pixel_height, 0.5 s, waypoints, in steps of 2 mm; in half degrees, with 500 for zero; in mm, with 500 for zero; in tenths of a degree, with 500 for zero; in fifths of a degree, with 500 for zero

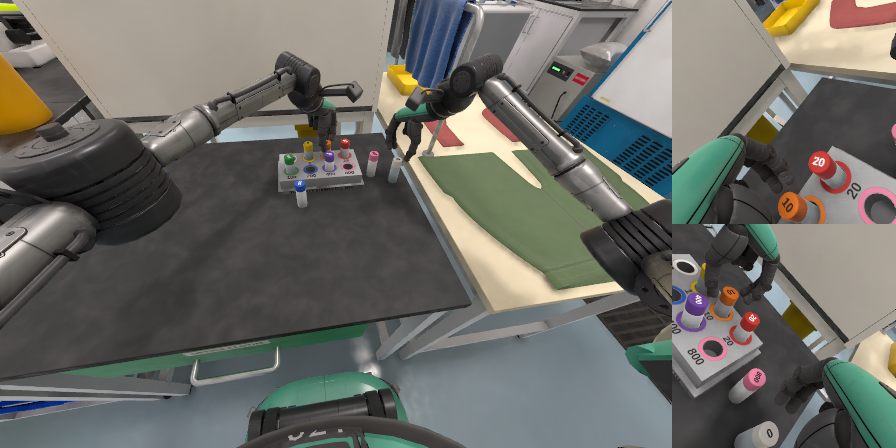R 171 328 502, 0 100 -1, -46 1 89, 44, tips 15 18 124, 24 76 125, 7 76 125, -10 40 66, -21 39 59. L -18 341 559, 3 100 2, -25 3 -97, 37, tips 15 -21 125, 24 -73 125, 6 -72 125, -10 -40 62, -22 -39 58. Base. Head -8 42. Camera 1249, 2 78 62, 100 -2 0

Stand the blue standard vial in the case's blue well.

R399149461500500500501t500500500i500500500m500500500r500500499l500500500 L326138458t500500500i500501500m500500500r500500504l500500502 B500500500
